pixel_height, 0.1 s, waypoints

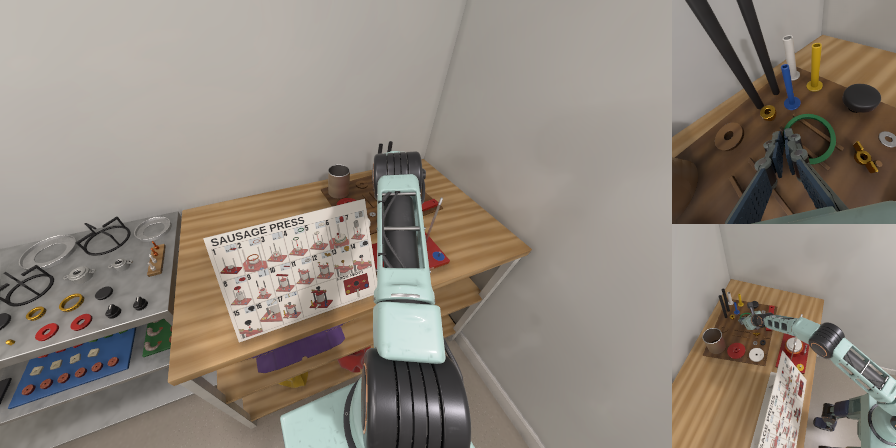R 215 670 905, 12 71 70, 99 0 -16, 5. Base. Camera 709, 0 70 71, 100 0 0

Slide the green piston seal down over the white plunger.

R384185051500499501495 B500500500
